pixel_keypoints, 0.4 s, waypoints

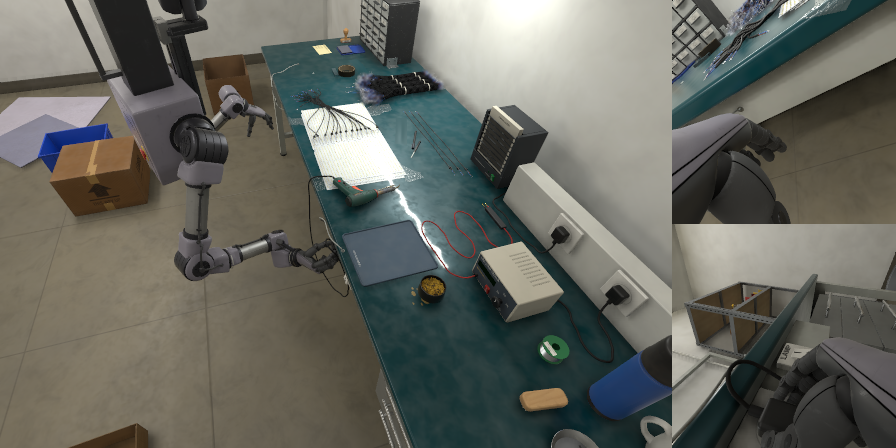R -12 82 1199, 83 -52 -21, 28 70 -65, 29, tips 16 24 124, 22 69 125, 5 69 124, -12 43 56, -28 41 51. L -356 -439 1703, -1 68 73, -80 43 -41, 96, tips 15 12 123, 26 -105 124, 5 -106 125, -16 -106 122, -40 -102 103. Base. Camera 1603, 0 -68 -73

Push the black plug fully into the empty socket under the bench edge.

R467562500495528496498540504t504537486i498481494m500482493r500500500l500500500 L422323500415364500436352500t500500500i500500500m500500500 B500500500
